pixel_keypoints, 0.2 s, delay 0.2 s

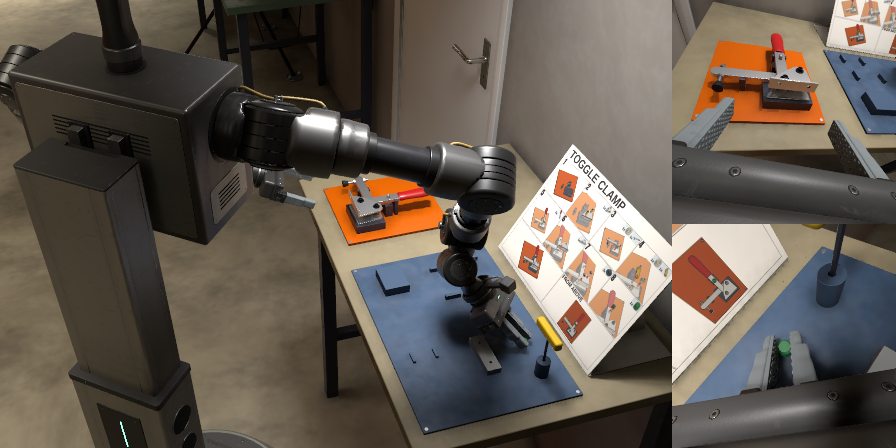R 386 236 1629, 68 72 15, -44 56 -70, 15. L -66 -84 1921, 92 27 28, 7 61 -79, 105. Camera 2086, -2 -79 -62

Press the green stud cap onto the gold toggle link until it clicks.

R642593500682646500678659503 L426427500
